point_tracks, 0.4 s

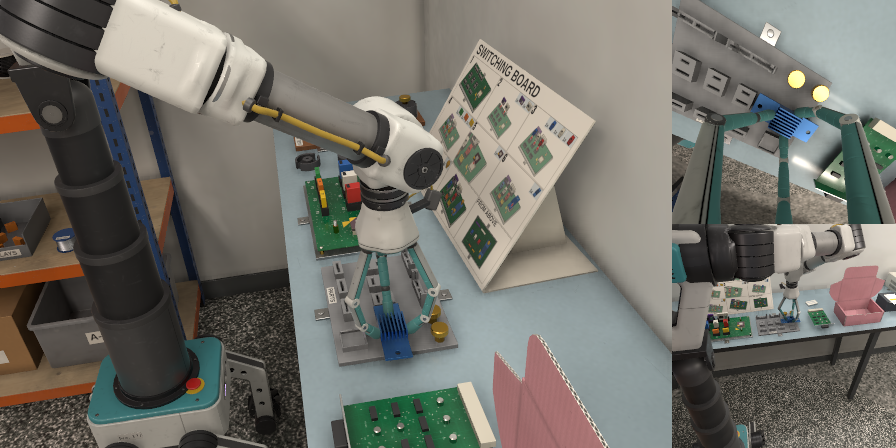R 79 140 887, 9 84 53, 11 52 -84, 36, tips 0 -21 198, 22 12 199, -23 13 199. Base. Camera 616, -9 -84 -53
0: (386.9, 252.6, 0.823)
1: (387.1, 308.7, 0.911)
2: (394.5, 334.7, 0.864)
3: (0.000, -0.021, 0.198)
4: (0.022, 0.012, 0.199)
5: (-0.023, 0.013, 0.199)
base: (0.000, 0.000, 0.000)

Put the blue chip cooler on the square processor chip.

0: (378.2, 203.7, 0.833)
1: (383.9, 266.4, 0.915)
2: (381.7, 284.2, 0.880)
3: (0.000, -0.012, 0.196)
4: (0.003, 0.004, 0.193)
5: (-0.005, 0.005, 0.194)
